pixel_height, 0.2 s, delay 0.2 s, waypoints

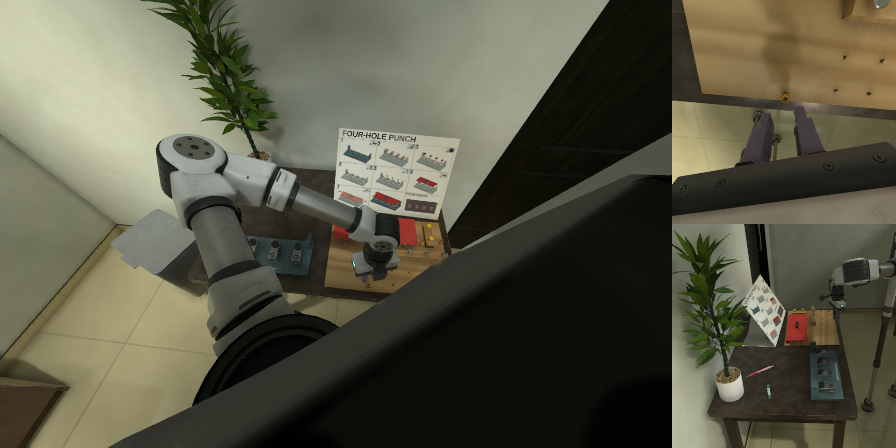R 99 612 268, -1 100 -1, 98 1 22, 27. Camera 703, 0 80 60, 100 0 0

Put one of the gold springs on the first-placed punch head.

R370279078500500500500
